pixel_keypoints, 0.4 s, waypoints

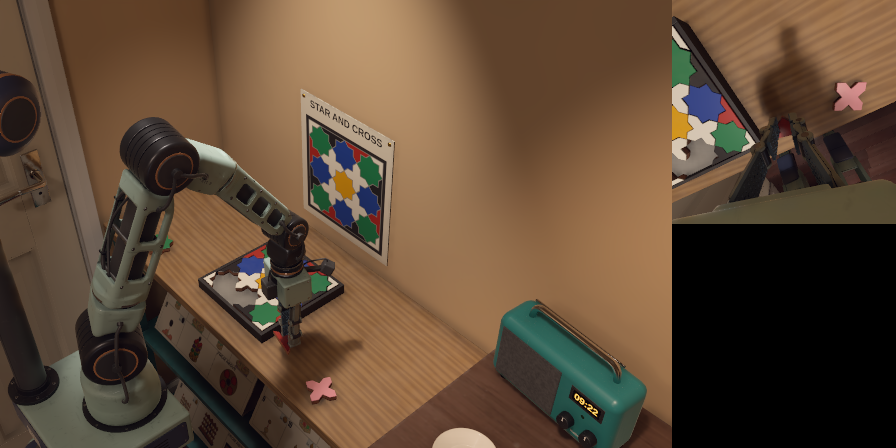R -94 226 1616, 0 78 62, 48 54 -69, 19. Base. Camera 1241, 0 -78 -62

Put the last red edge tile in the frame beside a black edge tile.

R406529549406587544413598550
